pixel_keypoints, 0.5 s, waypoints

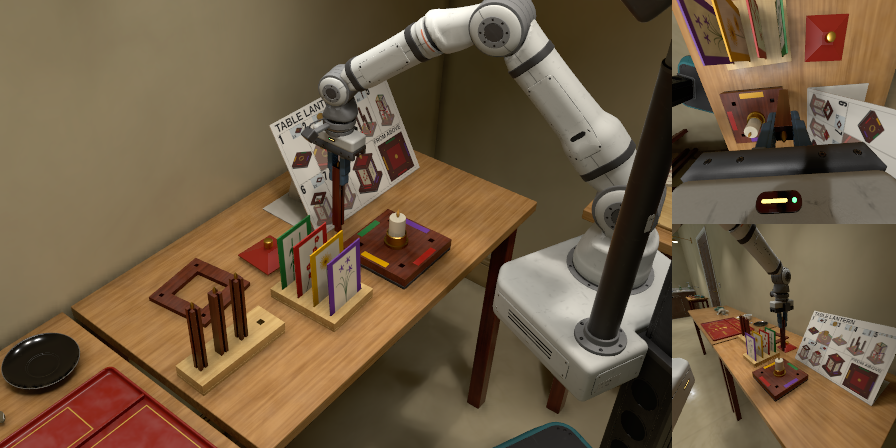R 6 -105 1719, -1 79 61, -76 -40 51, 20. Base. Camera 1193, 0 -79 -61

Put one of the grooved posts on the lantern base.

R526375511530447511520440508
